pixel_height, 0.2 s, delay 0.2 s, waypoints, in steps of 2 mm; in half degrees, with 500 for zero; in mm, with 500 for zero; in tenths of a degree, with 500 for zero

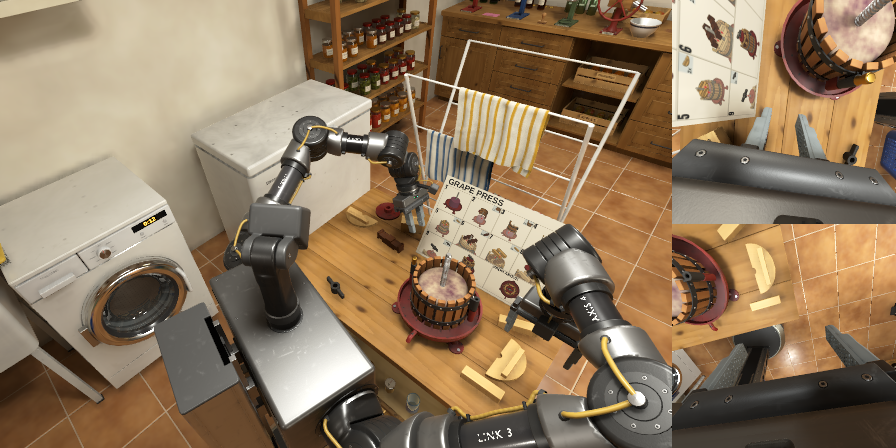R 364 724 402, 0 100 0, 70 0 -71, 110. L 205 843 888, 22 94 -27, -76 -1 -65, 34. Base. Camera 1825, -4 68 73, 100 6 0

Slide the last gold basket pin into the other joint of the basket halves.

R537342550500499500500 L418205482502454500500 B500500500
